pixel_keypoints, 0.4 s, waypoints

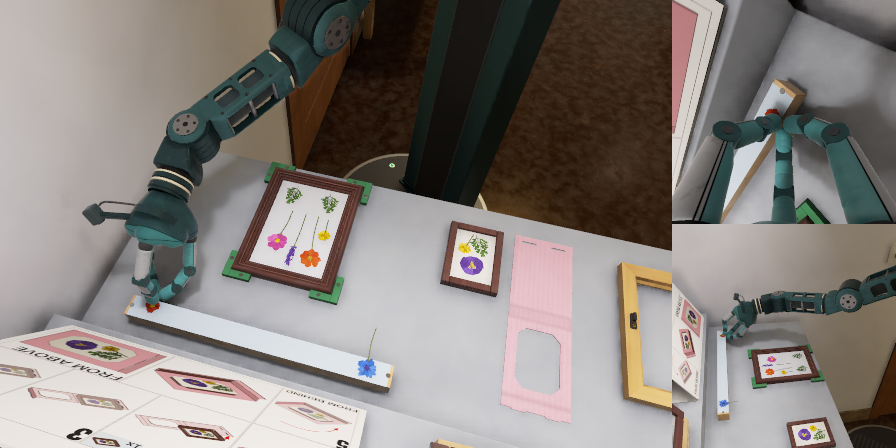R -273 103 740, -18 92 34, 23 -30 93, 3, tips 0 -12 152, 7 4 152, -8 4 152. Base. Camera 714, 0 -55 -84

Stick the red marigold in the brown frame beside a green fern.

R326487489316600493324592487t500500500i497498498m504498498 B500500499
